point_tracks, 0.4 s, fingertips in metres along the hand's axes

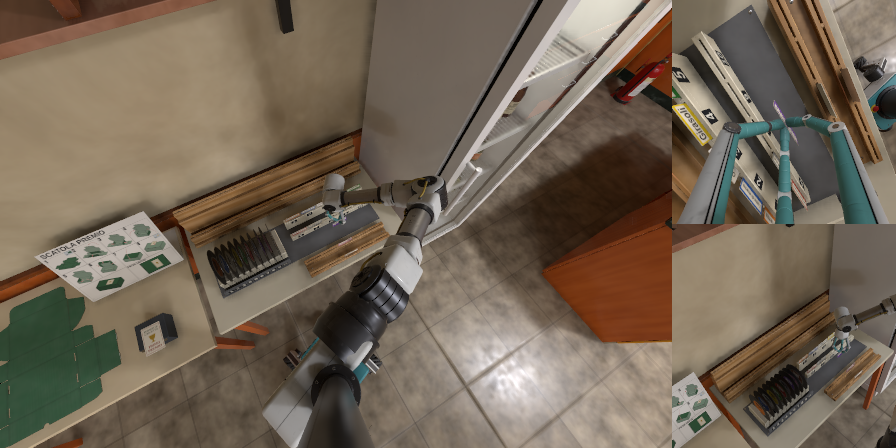R 15 -20 1301, 8 44 89, -50 79 -35, 0, tips 0 -3 199, 7 5 199, -5 4 199. Base. Head -49 64. Camera 1268, 0 -43 -90
0: (336.2, 206.6, 1.193)
1: (339.1, 217.3, 1.304)
2: (337.0, 220.6, 1.297)
3 thumb: (0.000, -0.003, 0.199)
4 index: (0.007, 0.005, 0.199)
5 middle: (-0.005, 0.004, 0.199)
base: (0.000, 0.000, 0.000)
head: (-0.850, 1.121)

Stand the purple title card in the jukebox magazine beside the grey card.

0: (329.4, 205.6, 1.220)
1: (333.2, 215.8, 1.332)
2: (330.9, 219.3, 1.324)
3 thumb: (0.000, 0.007, 0.195)
4 index: (-0.005, -0.003, 0.193)
5 middle: (0.009, -0.005, 0.193)
head: (-0.848, 1.121)
